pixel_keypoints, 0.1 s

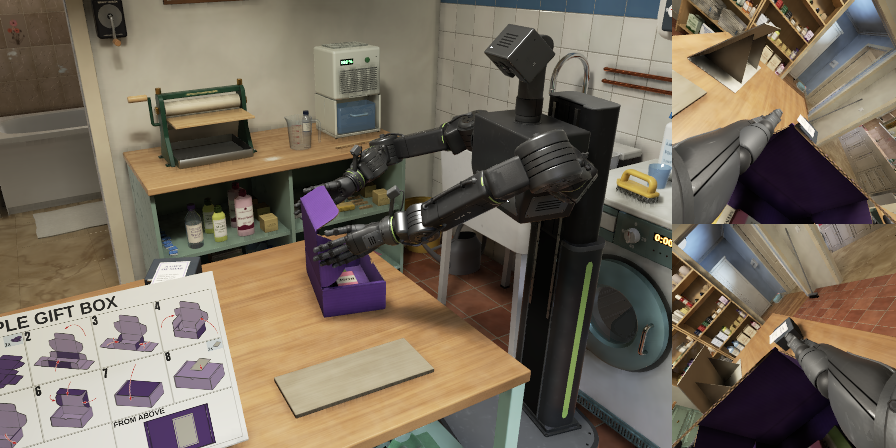R -28 -47 1489, -18 57 -80, -91 22 36, 25, tips 47 87 63, 22 121 81, 4 129 85, -15 121 82, -33 102 73. L 8 17 1341, -57 -14 81, 72 -56 41, 25, tips 47 -87 63, 22 -121 81, 4 -129 85, -15 -122 82, -33 -102 74. Base. Camera 765, -3 -91 -41

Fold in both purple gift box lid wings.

R500440488501473485482480488t500500500i500500500r500500500l499501497 L534517519508496516496511518t500500500i500500500m500500500r500500500l499499497 B500500500
